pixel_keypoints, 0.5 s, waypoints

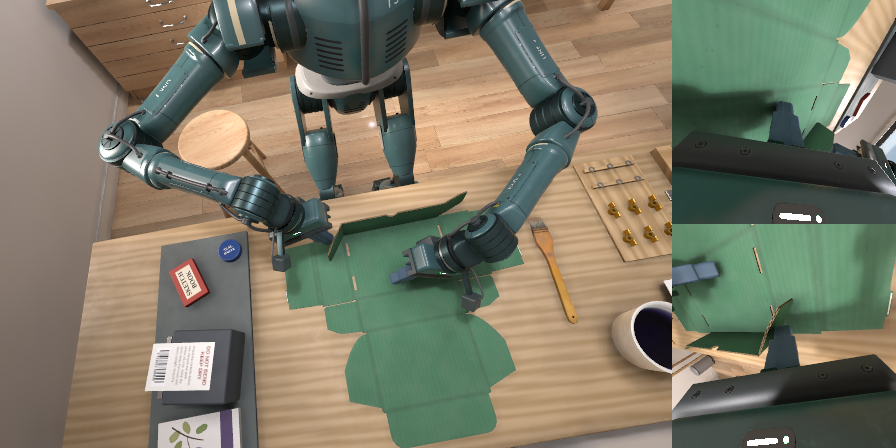R -18 30 681, 51 33 79, -85 34 40, 0. L 124 109 667, -58 42 70, -81 -14 -58, 0. Base. Camera 680, -9 -39 -91

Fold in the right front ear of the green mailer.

R496474502528504503520509503 L604552530555579529564580533 B500500500
